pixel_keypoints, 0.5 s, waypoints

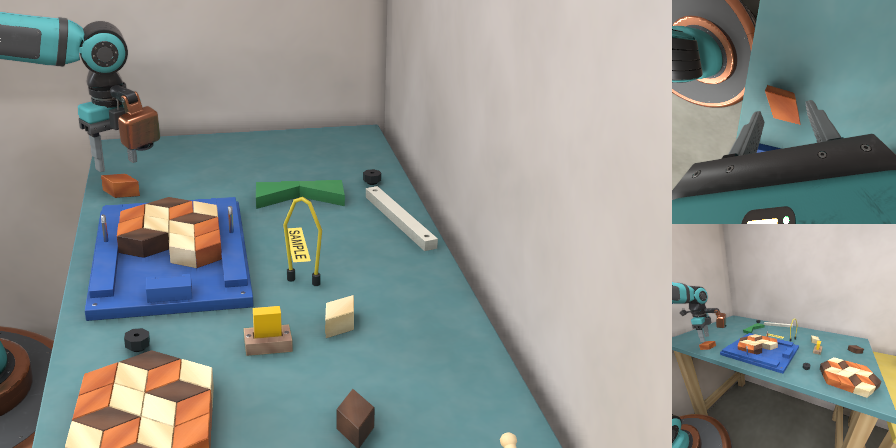R -428 -124 1812, 1 90 45, 76 -29 58, 60. Base. Camera 757, 0 -90 -44

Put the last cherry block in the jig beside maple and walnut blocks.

R276342509265436508301421508 B500500500
